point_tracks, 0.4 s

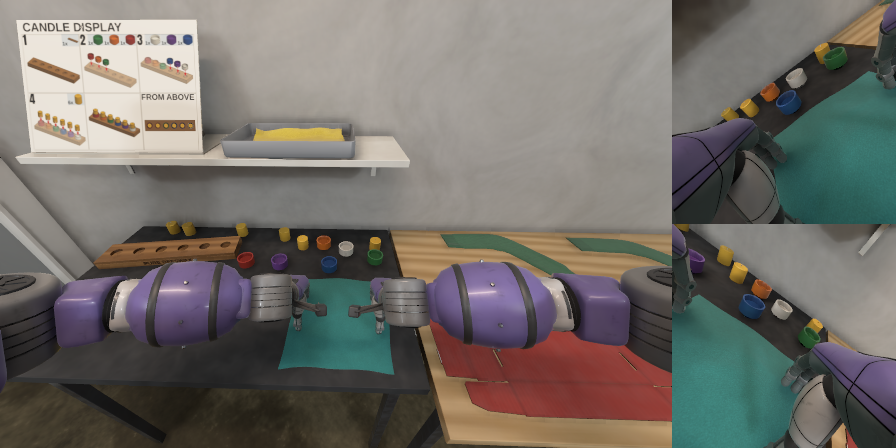R 102 220 560, 0 81 59, 4 -59 81, 72, tips 15 3 124, 21 90 125, 4 90 125, -13 91 122. L -87 215 567, 0 81 59, -4 59 -81, 73, tips 15 -3 124, 21 -90 126, 4 -91 125, -13 -91 122. Base. Head 0 35. Camera 536, 0 -82 -57
0: (381.8, 279.3, 0.489)
1: (378.0, 328.8, 0.523)
2: (374.1, 295.2, 0.597)
3: (0.015, 0.003, 0.124)
4: (0.021, 0.090, 0.125)
5: (0.004, 0.090, 0.125)
6: (-0.013, 0.091, 0.122)
10: (295.6, 276.4, 0.496)
11: (297.4, 325.6, 0.530)
12: (303.4, 292.5, 0.604)
13: (0.015, -0.003, 0.124)
14: (0.021, -0.090, 0.126)
15: (0.004, -0.091, 0.125)
16: (-0.013, -0.091, 0.122)
base: (0.000, 0.000, 0.000)
head: (0.001, 0.612)

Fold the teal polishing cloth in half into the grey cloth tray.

0: (380.8, 284.7, 0.500)
1: (377.1, 333.0, 0.533)
2: (373.5, 299.4, 0.608)
5: (0.004, 0.091, 0.125)
10: (296.5, 281.6, 0.506)
11: (298.1, 329.8, 0.539)
12: (304.0, 296.9, 0.614)
13: (0.015, -0.003, 0.125)
14: (0.021, -0.091, 0.126)
